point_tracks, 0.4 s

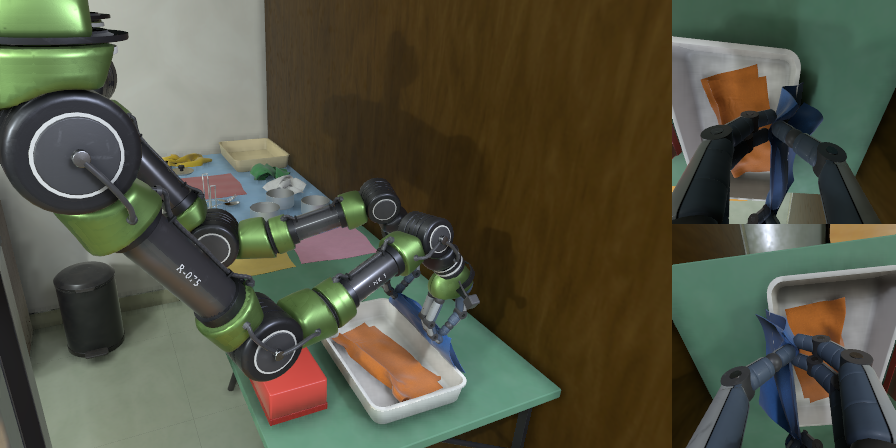R 214 214 1026, -4 92 40, -92 13 -38, 0, tips 0 4 142, 12 18 145, -12 13 146. L 146 147 1173, -3 92 40, 92 -13 38, 0, tips 0 -4 142, 12 -17 146, -12 -21 145. Base. Camera 1523, 3 -92 -40
0: (450.4, 278.0, 0.978)
1: (447.1, 329.8, 1.030)
2: (438.7, 331.9, 1.022)
3: (0.000, 0.004, 0.142)
4: (0.012, 0.018, 0.145)
5: (-0.012, 0.013, 0.146)
10: (404.1, 240.2, 1.125)
11: (403.3, 287.1, 1.177)
12: (395.6, 288.7, 1.169)
13: (0.000, -0.004, 0.142)
14: (0.012, -0.017, 0.146)
15: (-0.012, -0.021, 0.145)
base: (0.000, 0.000, 0.000)

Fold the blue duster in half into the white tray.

0: (437.2, 287.8, 0.974)
1: (434.5, 339.4, 1.025)
2: (425.9, 341.5, 1.018)
3: (0.000, 0.018, 0.133)
4: (0.012, 0.011, 0.142)
5: (-0.012, -0.003, 0.140)
10: (392.5, 248.3, 1.121)
11: (392.1, 295.1, 1.172)
12: (384.3, 296.7, 1.165)
13: (0.000, -0.018, 0.134)
14: (0.012, 0.001, 0.140)
15: (-0.012, -0.012, 0.142)
